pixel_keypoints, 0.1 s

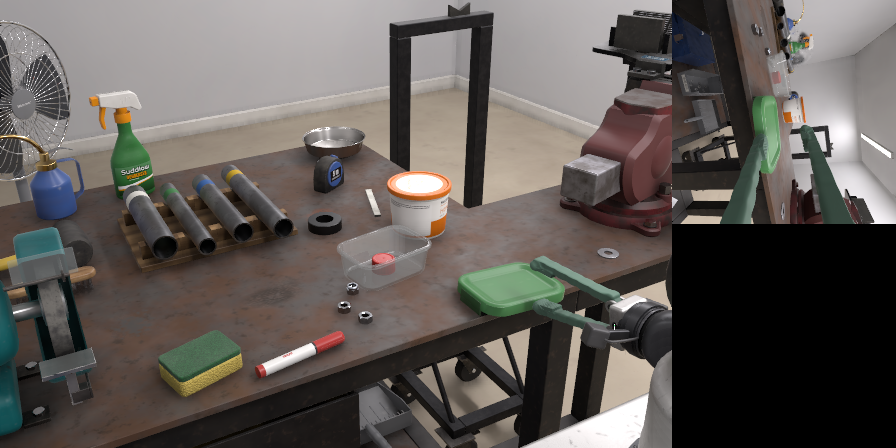R 297 89 1006, -47 -23 85, -15 -93 -33, 50. Camera 593, -4 -90 -44

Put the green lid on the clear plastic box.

R772660509706636507708572504
